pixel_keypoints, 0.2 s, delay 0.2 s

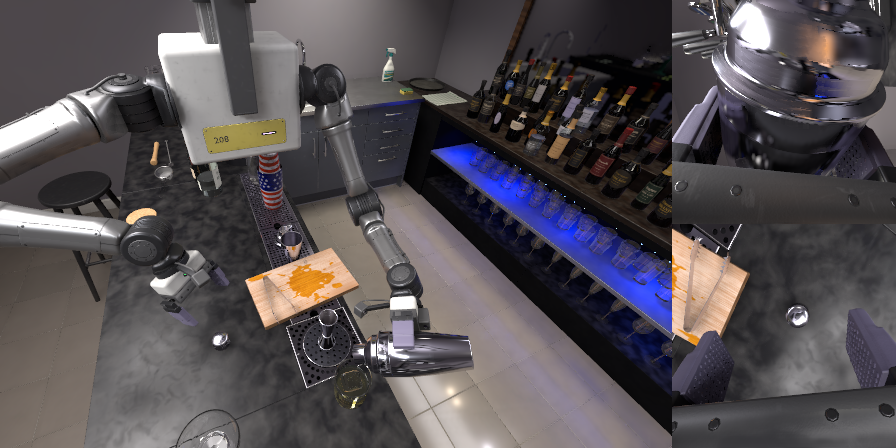R -282 162 646, 37 76 53, -37 64 -67, 94. L 140 254 588, -14 65 -74, 29 75 60, 83. Base. Camera 1745, 5 -74 -67

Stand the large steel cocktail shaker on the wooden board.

R332552500 L550580549543663555548627561
